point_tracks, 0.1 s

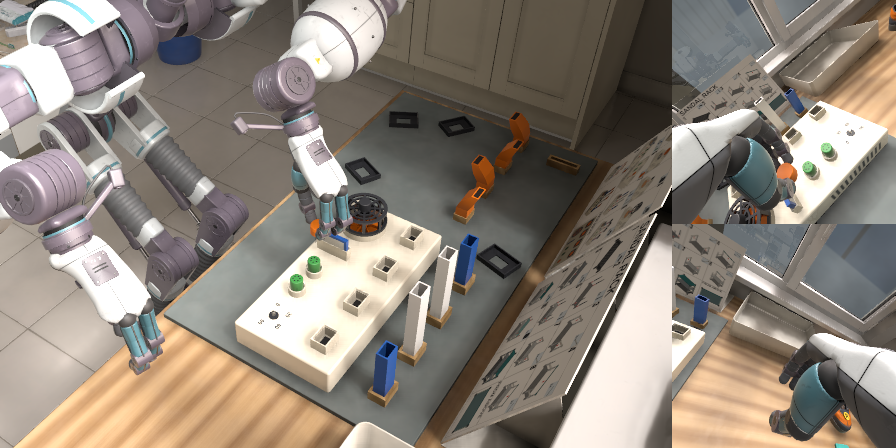R -289 165 1057, -2 73 68, 67 52 -54, 45, tips 22 26 153, 30 90 155, 6 91 155. L -31 -3 1340, -2 73 68, -66 -52 54, 20, tips 21 -37 153, 35 -78 154, 8 -77 154. Base. Camera 1077, 1 -73 -68
0: (116.1, 281.4, 0.976)
1: (119.8, 325.6, 1.075)
2: (143.4, 352.9, 1.040)
3: (0.022, 0.026, 0.153)
4: (0.030, 0.090, 0.155)
5: (0.006, 0.091, 0.155)
10: (318.0, 169.1, 1.258)
11: (310.8, 215.3, 1.351)
12: (325.4, 227.0, 1.329)
13: (0.021, -0.037, 0.153)
14: (0.035, -0.078, 0.154)
15: (0.008, -0.077, 0.154)
base: (0.000, 0.000, 0.000)

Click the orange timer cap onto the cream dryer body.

0: (115.9, 281.4, 0.976)
1: (119.7, 325.6, 1.075)
2: (143.3, 352.9, 1.040)
3: (0.021, 0.026, 0.153)
4: (0.030, 0.090, 0.154)
10: (300.3, 189.8, 1.228)
11: (296.9, 238.3, 1.316)
12: (306.2, 245.9, 1.302)
13: (0.025, -0.068, 0.141)
14: (0.031, -0.061, 0.148)
15: (0.008, -0.062, 0.147)
